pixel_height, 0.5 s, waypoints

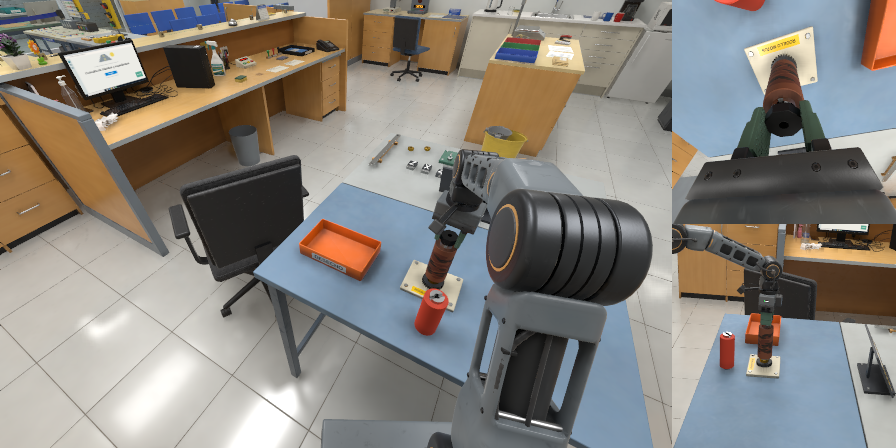R 275 494 499, 0 100 0, -82 0 57, 38. Base. Camera 694, 0 67 74, 100 0 0

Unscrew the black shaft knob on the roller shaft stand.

R449235200501378501490 B500500500
